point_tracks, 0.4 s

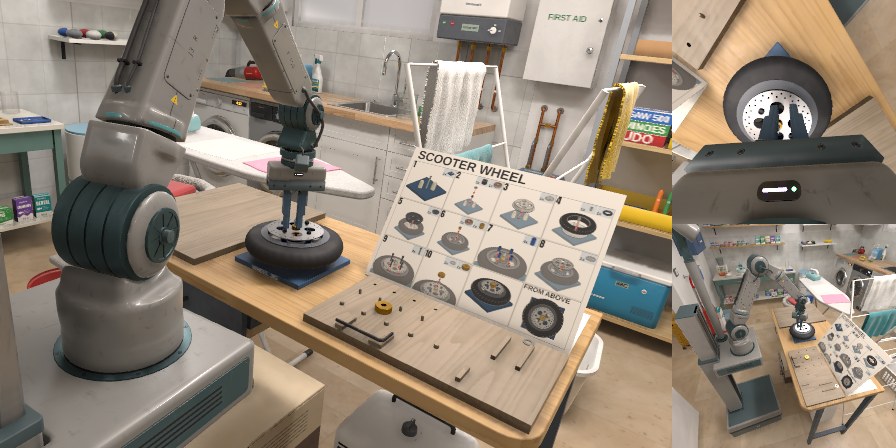R -89 -5 1039, -10 93 35, -96 -1 -26, 15. Base. Camera 482, 10 -93 -35
0: (296.0, 163.5, 0.997)
1: (300.1, 220.6, 1.043)
2: (283.1, 220.5, 1.034)
base: (0.000, 0.000, 0.000)

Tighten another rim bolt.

0: (290.6, 162.1, 1.002)
1: (290.3, 216.5, 1.059)
2: (282.3, 221.3, 1.029)
